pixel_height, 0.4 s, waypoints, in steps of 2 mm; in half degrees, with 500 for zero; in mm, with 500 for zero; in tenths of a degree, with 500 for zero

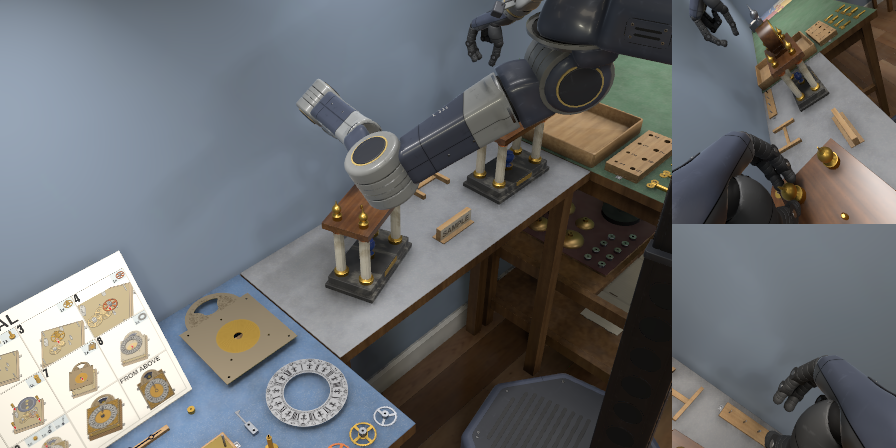R 300 755 1506, 0 100 1, -68 0 73, 28, tips 15 25 125, 24 68 125, 6 68 125, -10 40 66, -21 39 59. L 12 851 1215, 0 100 0, -66 -1 -75, 17, tips 15 -32 123, 24 -64 125, 6 -64 125, -10 -43 56, -22 -42 51. Base. Camera 1889, -4 63 77, 100 7 0

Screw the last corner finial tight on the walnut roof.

R483057567500500500501t500500500i500500500m500500500r500500500l500500500 L368168518499416500499t500500500i500501500r500500500l500500500 B500500500
